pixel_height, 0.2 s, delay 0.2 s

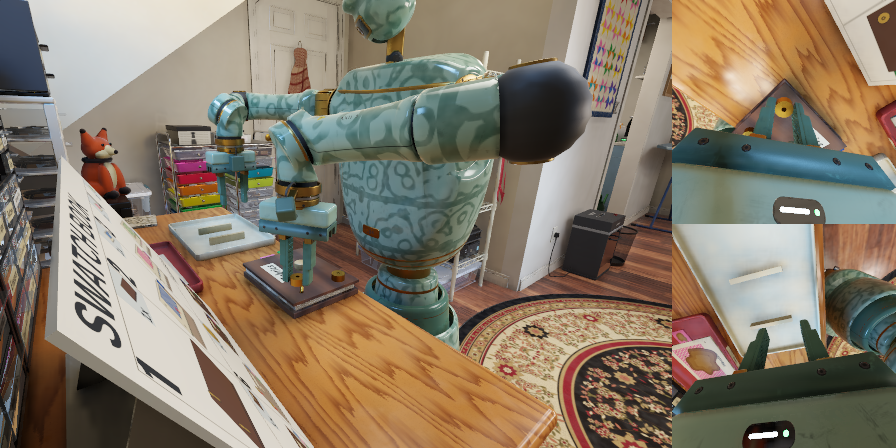R -258 208 840, 0 100 0, 79 0 62, 44. L -57 246 492, -2 100 0, -95 -2 31, 24. Base. Camera 317, 1 31 95, 100 -2 0

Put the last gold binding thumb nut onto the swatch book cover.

R233198109 L297274069500496500476 B500500500
